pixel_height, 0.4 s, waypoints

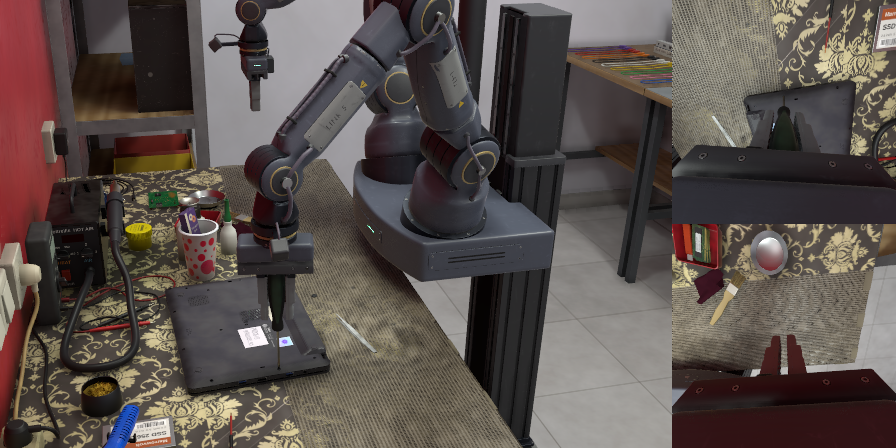R -186 514 1837, 0 100 0, -24 0 97, 8. L -85 620 1064, 0 100 -1, -100 0 -5, 26. Base. Camera 747, 0 41 91, 100 -1 0

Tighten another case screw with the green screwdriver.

R254104233500500500501 L276311124501604499474 B500500500
